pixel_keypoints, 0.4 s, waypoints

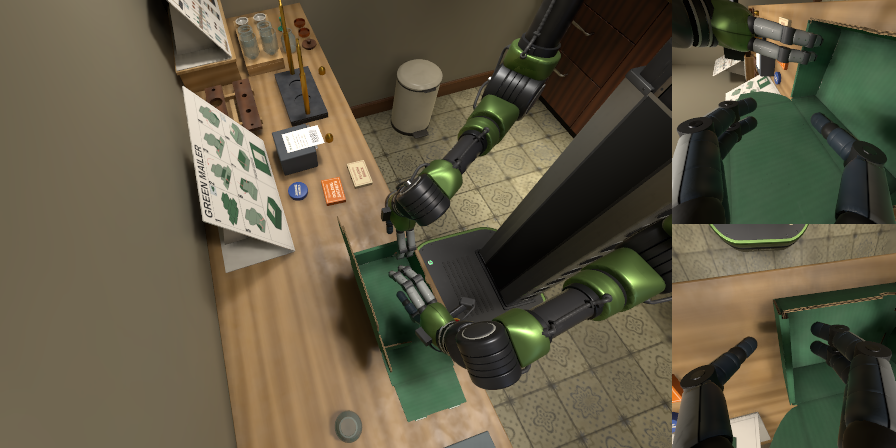R 150 43 840, 3 62 78, 27 75 -61, 59, tips 0 -39 146, 12 37 146, -12 37 146. L 136 130 703, -46 -51 73, 21 74 64, 60, tips 0 39 146, 12 -38 147, -12 -38 147. Base. Camera 1619, -4 -47 -88

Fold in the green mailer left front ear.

R569454439554490446569530433t500499500i500501500m500501500 L664714445615658457615624448t500500500i500500500m500500500 B500500500
